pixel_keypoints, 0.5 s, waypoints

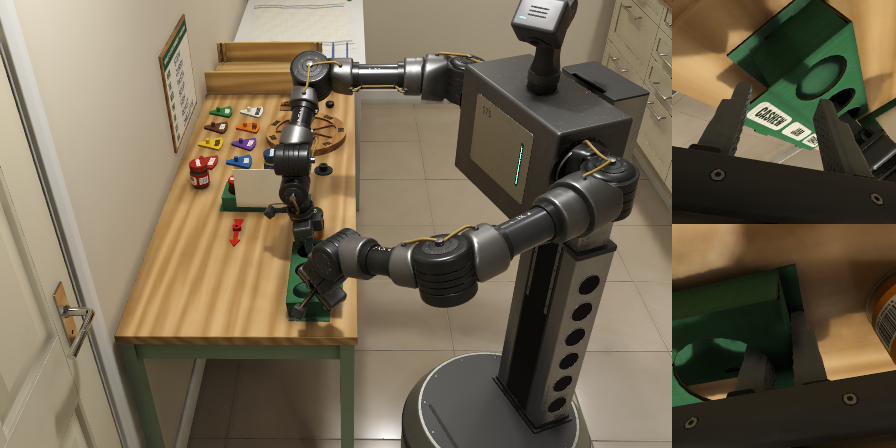R -63 75 1811, 18 79 59, 1 -60 80, 13. L -39 160 1579, -9 32 94, -65 -74 19, 51. Base. Camera 1141, -1 -81 -59

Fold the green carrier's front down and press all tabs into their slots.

R466491502475548505475539501 L486565509469583504497604506 B500500500
